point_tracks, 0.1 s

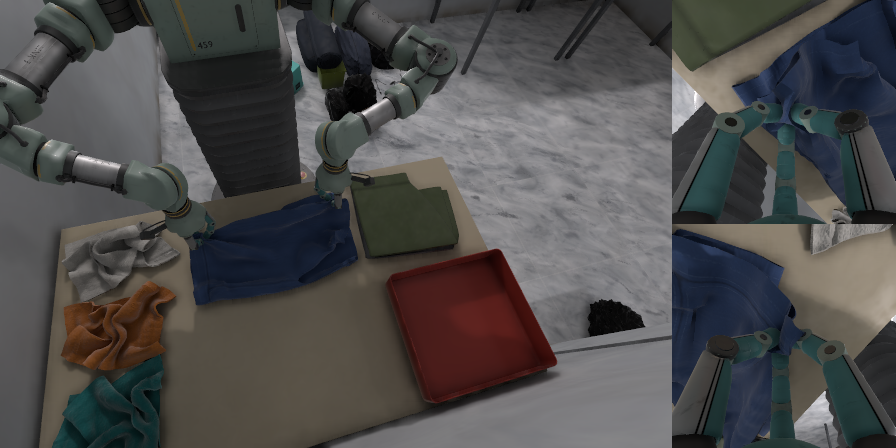R -357 33 867, -4 46 89, -11 -89 45, 4, tips 0 -12 146, 5 4 147, -12 2 146. L -10 -72 921, -5 46 89, 27 86 -43, 6, tips 0 14 144, 9 -4 146, -9 -2 144. Base. Camera 897, 5 -44 -90
0: (182.6, 213.5, 0.760)
1: (199.1, 239.6, 0.862)
2: (199.8, 231.3, 0.872)
3: (0.000, -0.012, 0.146)
4: (0.005, 0.004, 0.147)
5: (-0.012, 0.002, 0.146)
10: (333.4, 171.5, 0.814)
11: (332.9, 201.0, 0.915)
12: (330.3, 193.3, 0.926)
13: (0.000, 0.014, 0.144)
14: (0.009, -0.004, 0.146)
15: (-0.009, -0.002, 0.144)
base: (0.000, 0.000, 0.000)

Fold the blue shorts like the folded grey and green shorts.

0: (179.9, 215.9, 0.739)
1: (197.0, 247.7, 0.833)
2: (198.3, 230.6, 0.856)
3: (0.000, 0.012, 0.130)
4: (-0.027, -0.015, 0.117)
5: (0.021, -0.012, 0.121)
10: (337.7, 167.8, 0.778)
11: (337.7, 201.9, 0.875)
12: (333.6, 189.6, 0.893)
13: (0.000, -0.007, 0.132)
14: (-0.022, 0.013, 0.119)
15: (0.020, 0.011, 0.121)
